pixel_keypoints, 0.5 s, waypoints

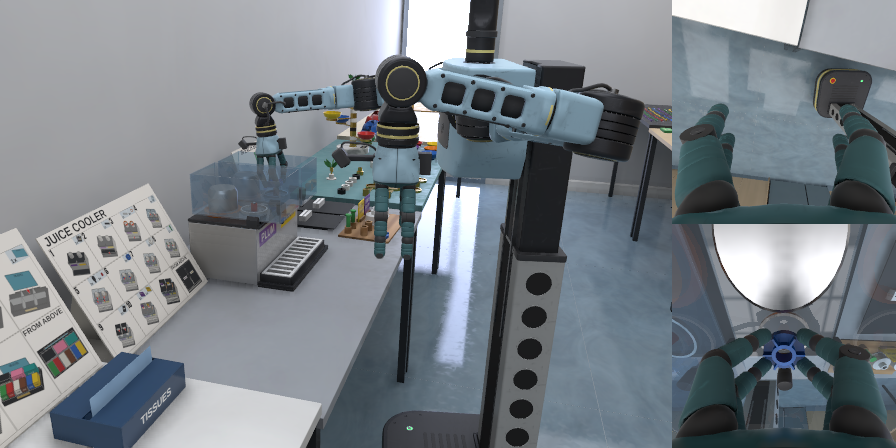R -180 -125 1721, 12 95 29, 28 -31 91, 25, tips 19 -21 130, 19 21 130, -19 22 130, -19 -22 131. L 84 14 875, -1 94 33, 8 -33 94, 112, tips 19 66 131, 19 -66 131, -19 -66 131, -19 66 131. Base. Camera 677, 2 -94 -33

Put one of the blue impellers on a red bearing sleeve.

R431379503436440506439437498t500504499i500493498m500490497r500510497 L559394500 B500500500
